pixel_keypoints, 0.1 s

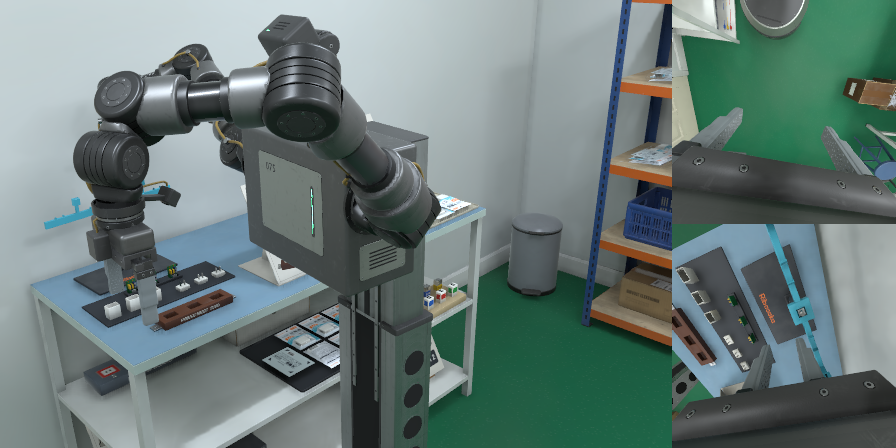R -595 -92 1993, 2 92 38, -61 -29 74, 33. L -291 108 1003, 2 93 38, 61 29 -74, 110. Base. Camera 1703, -2 -93 -38

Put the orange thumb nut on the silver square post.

R292394492301461489295452495 L286495500 B500500500
